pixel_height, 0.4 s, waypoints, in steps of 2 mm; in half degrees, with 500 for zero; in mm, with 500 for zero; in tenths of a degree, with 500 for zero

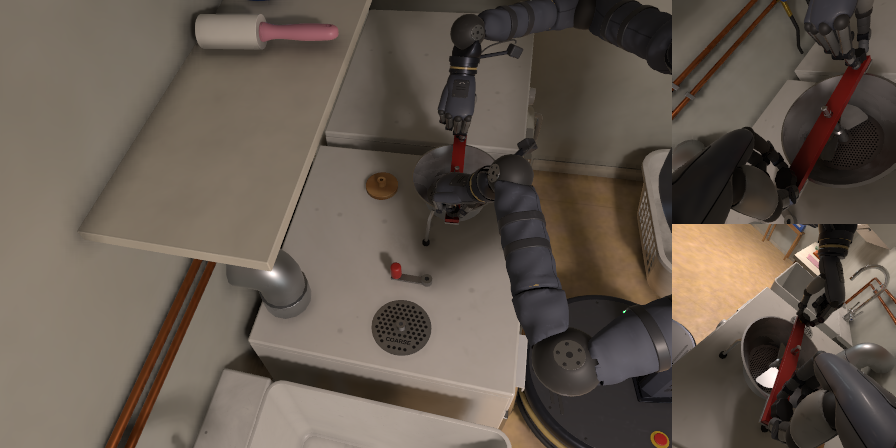R 178 899 872, 0 100 0, -27 0 -96, 12, tips 13 25 124, 16 59 125, 6 44 65, -10 41 58, -22 41 52. L 133 899 655, -1 100 0, 76 1 -65, 8, tips 16 -34 124, 15 -68 125, 7 -45 63, -10 -42 56, -22 -41 51. Base. Camera 1915, -11 81 58, 99 13 0

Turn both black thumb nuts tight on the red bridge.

R462132507500534500488t507533488i506469484m500501498r500503498l500500500 L454209507500500500492t502469485i506533486m500499499r500498499l500499500 B500500500
